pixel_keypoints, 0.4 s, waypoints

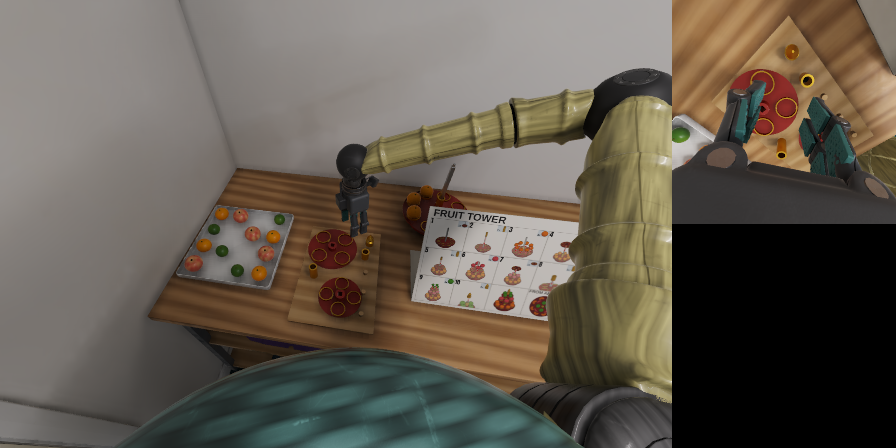R 55 -4 860, 5 62 78, 38 71 -59, 55. Base. Head -13 50. Camera 812, 0 -65 -76

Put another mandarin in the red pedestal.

R465489486466512490480535498 B500500500
